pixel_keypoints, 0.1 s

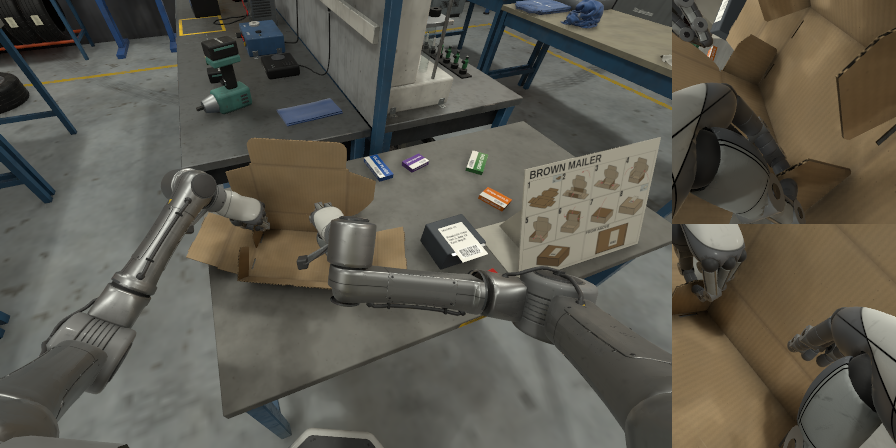R -29 46 716, -3 51 86, -31 -82 47, 104, tips 8 -21 127, 25 123 130, 6 124 129, -12 124 125. L -220 11 834, 3 35 94, -100 -6 6, 0, tips 18 -41 122, 20 -55 122, 7 -49 68, -11 -47 60. Base. Head 3 49. Camera 698, 0 -65 -76

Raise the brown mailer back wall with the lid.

R489496487493567493487500490t500500500i500504497m500500500r500500500 L407480505417505504424506504t501479491i504520486m500500500r500501500 B500500500
